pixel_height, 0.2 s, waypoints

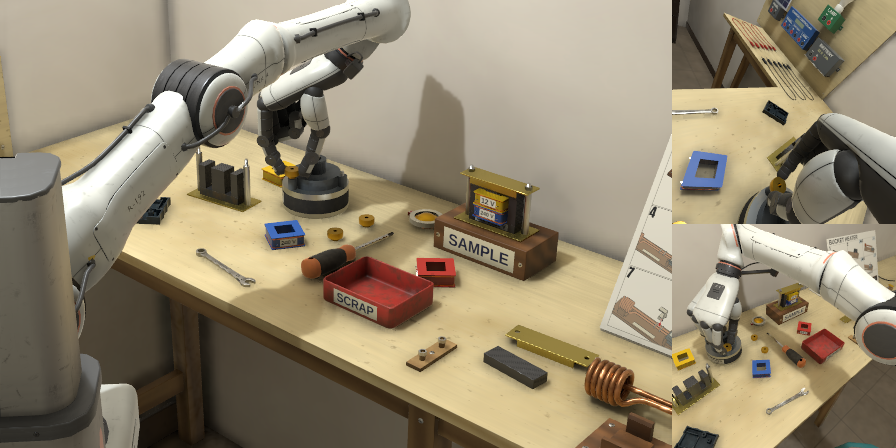R -69 712 1706, 0 100 1, -98 0 21, 8, tips 22 46 176, 22 87 178, 10 64 89, -15 61 80, -31 59 72. Base. Camera 799, 0 43 90, 100 -1 0

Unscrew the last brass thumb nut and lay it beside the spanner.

R292164086500504500492t500503499i500497500m500500500r500500500l501499500 B500500500
